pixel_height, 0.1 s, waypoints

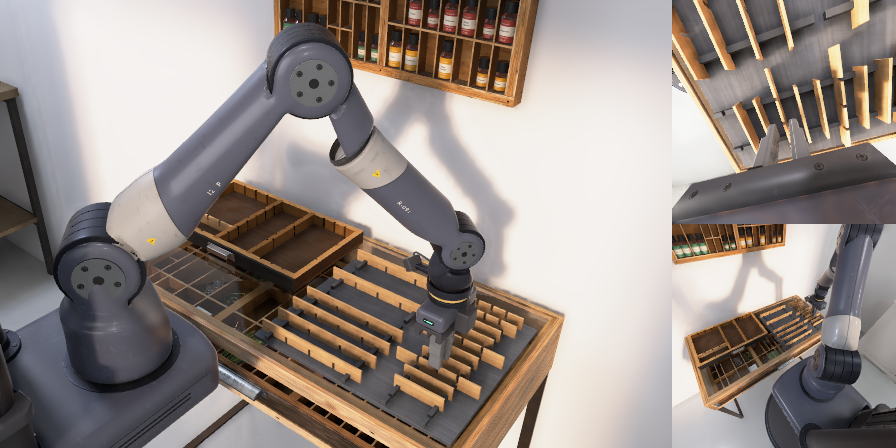R 188 723 804, 0 100 0, 60 0 80, 17. Base. Camera 780, 1 51 86, 100 -3 0

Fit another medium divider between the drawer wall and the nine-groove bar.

R437364036499500501500 B500500499
